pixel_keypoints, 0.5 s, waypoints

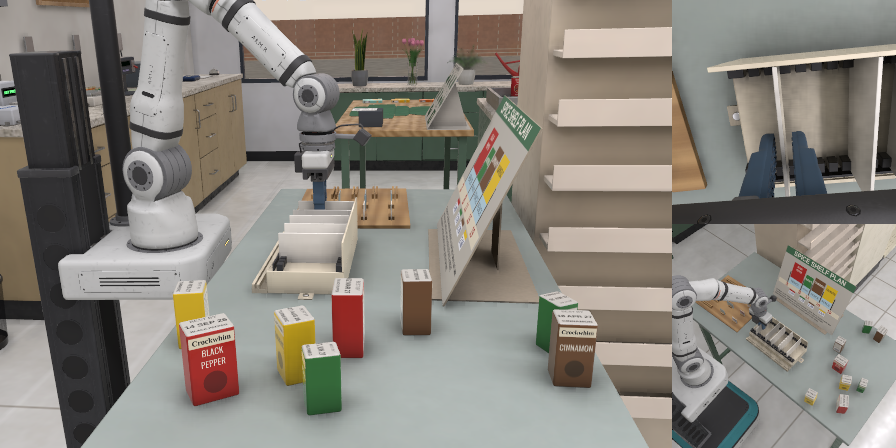R -30 -28 1245, 3 96 29, -11 30 -95, 13. Base. Camera 418, -2 -95 -30

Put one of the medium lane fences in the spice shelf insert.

R483367496486455496484461496
